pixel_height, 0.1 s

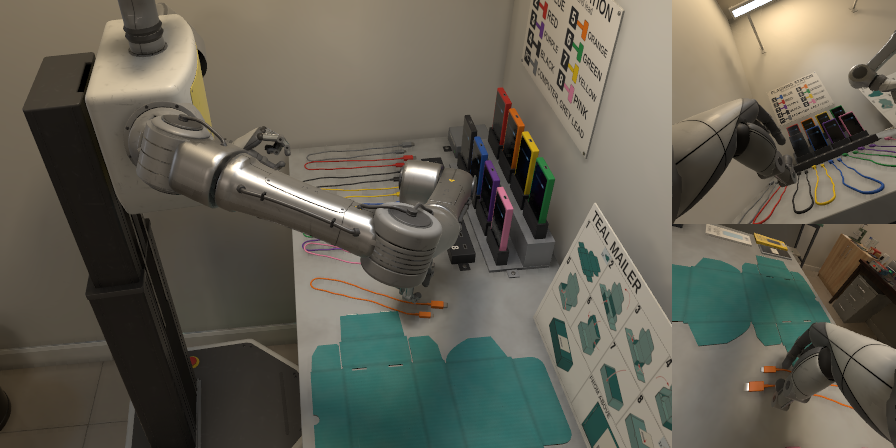R 136 973 920, 24 97 4, -56 17 -81, 8, tips 17 33 122, 18 68 124, 7 47 80, -11 43 71. L -163 932 1346, 88 45 -18, -47 88 -9, 8, tips 17 -33 122, 18 -69 123, 7 -47 80, -11 -44 71. Base. Camera 1025, -3 65 76, 100 4 0

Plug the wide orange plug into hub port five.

R425292042484478487501t500500500i500500500m500500500r500500500 L286158093500500500499t501500500i499500500m500500501r500500499
